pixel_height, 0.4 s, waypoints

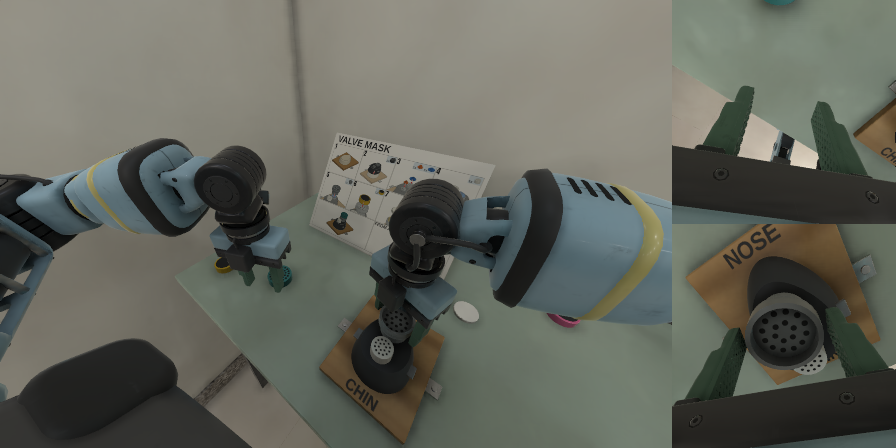R 103 353 207, 0 100 0, 57 0 -82, 68. L -135 337 272, -1 100 1, 97 1 -24, 50. Base. Camera 448, 0 60 80, 100 0 0

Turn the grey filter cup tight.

R396318094500500500460 L262280112499500499500 B500500500
